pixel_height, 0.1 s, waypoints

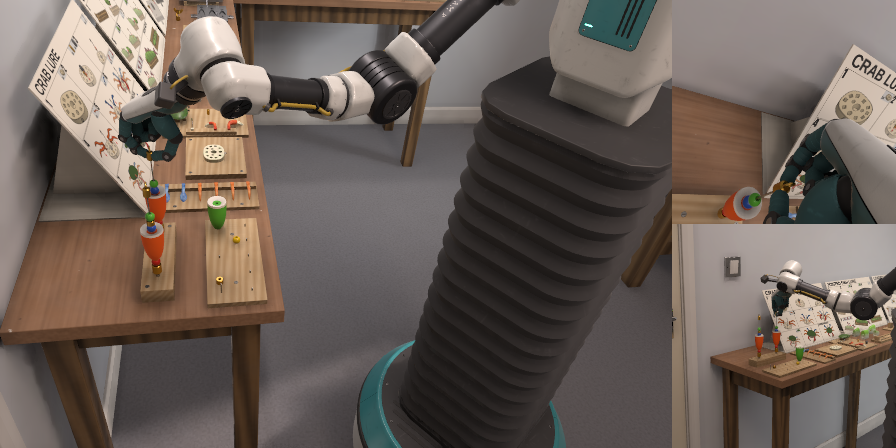R -245 509 765, 0 100 0, -96 0 26, 0, tips 21 35 106, 19 56 108, 6 45 63, -10 41 57, -22 41 51. Base. Camera 691, 6 62 78, 100 -10 0

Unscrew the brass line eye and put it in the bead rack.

R151159182499432500501t499517490i504483488m500500500r500501499l501499500 B500500500
